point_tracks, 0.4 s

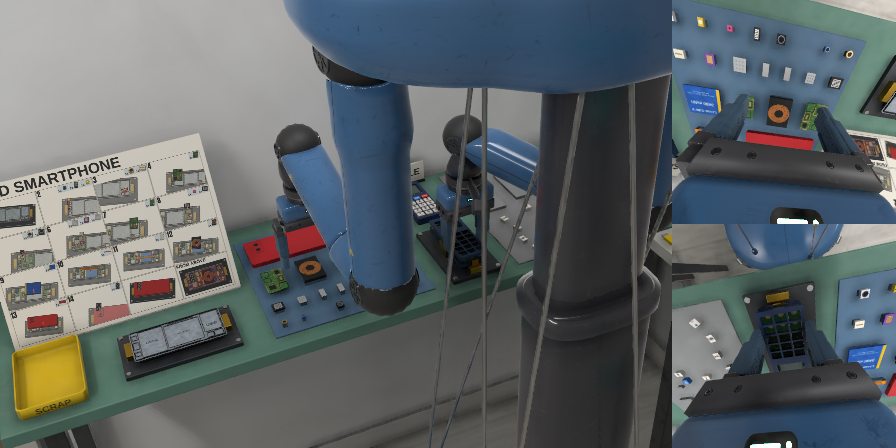R 243 31 1597, 9 82 57, -93 27 -23, 57. L -44 51 1553, 9 82 57, -94 26 -23, 94. Base. Camera 1006, -9 -82 -57
0: (463.8, 185.5, 1.528)
1: (482.5, 233.8, 1.606)
2: (445.8, 244.9, 1.588)
10: (303.6, 196.2, 1.485)
11: (281.4, 259.5, 1.540)
12: (340.2, 242.5, 1.566)
base: (0.000, 0.000, 0.000)

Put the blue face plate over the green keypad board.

0: (463.9, 189.8, 1.534)
1: (480.2, 238.4, 1.610)
2: (448.4, 248.1, 1.594)
10: (303.8, 196.0, 1.485)
11: (281.5, 259.4, 1.540)
12: (340.3, 242.4, 1.566)
